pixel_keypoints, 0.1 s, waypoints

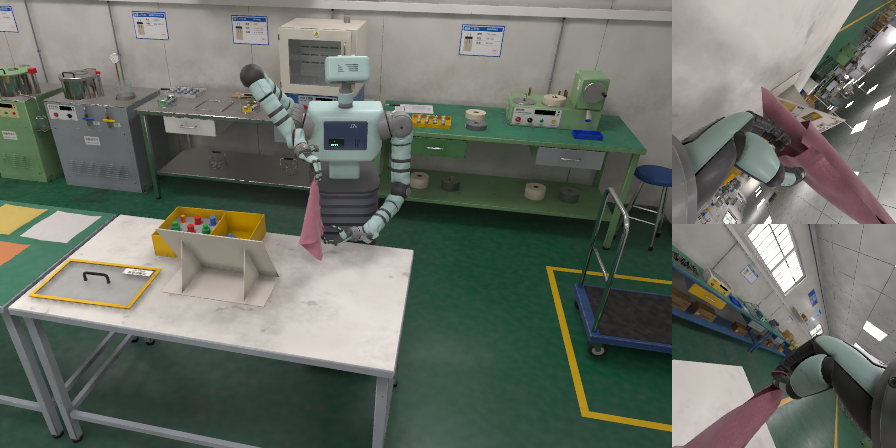R -70 -169 1930, 21 97 6, 40 -3 -92, 0, tips 13 38 102, 17 48 105, 4 47 104. L -30 32 2082, -63 -48 -62, 66 -75 -9, 35, tips 13 -15 104, 18 -63 105, 3 -63 105. Base. Camera 1232, 1 -87 -50

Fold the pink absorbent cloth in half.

R474386500480433500482432500t504522488i500484492m500494496 L509529497493504498486516497t500499500i500500500m500501500 B500500500
